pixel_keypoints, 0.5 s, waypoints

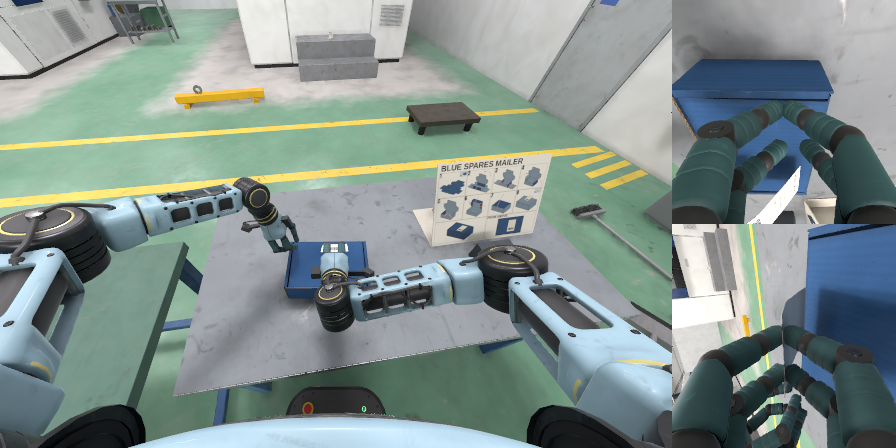R -5 75 623, -1 -35 94, 1 94 35, 0, tips 19 -5 130, 19 6 130, -19 7 130, -19 -4 131. L -144 66 691, 26 62 74, -1 -77 64, 0, tips 19 6 132, 19 -7 132, -19 -4 131, -19 22 133. Base. Head 0 50. Camera 704, 0 -64 -77

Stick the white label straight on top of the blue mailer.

R497581520t500528480i500460464m500460466r500542460 L460487501466521505466529505t500498499i500504499m500500500r500486498 B500500500
